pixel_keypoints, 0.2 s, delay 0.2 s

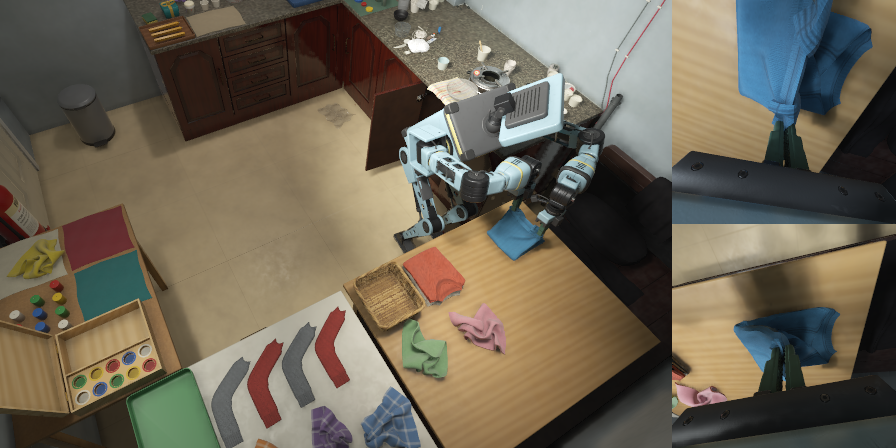R 771 -70 1860, 0 77 64, 85 -34 41, 6. L 850 34 1790, -5 70 71, 84 -35 41, 4. Base. Camera 2361, 3 -56 -83

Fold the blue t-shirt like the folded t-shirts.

R685440500676475501678474499 L714479500704510498702511501 B500505500
